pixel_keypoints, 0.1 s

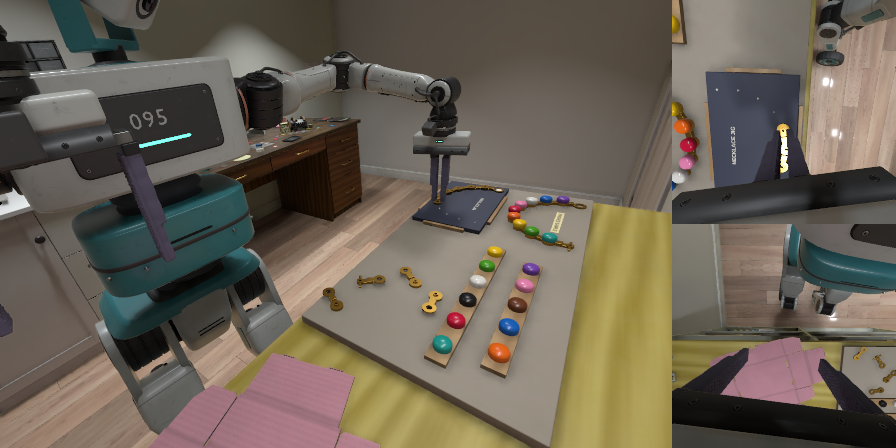R -241 55 312, 11 88 46, 72 -39 58, 128. L 275 -76 845, 11 88 47, -88 -13 45, 10. Base. Camera 1221, -10 -88 -47

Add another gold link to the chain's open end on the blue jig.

R188405500 L603392500592455505610458496 B500500500
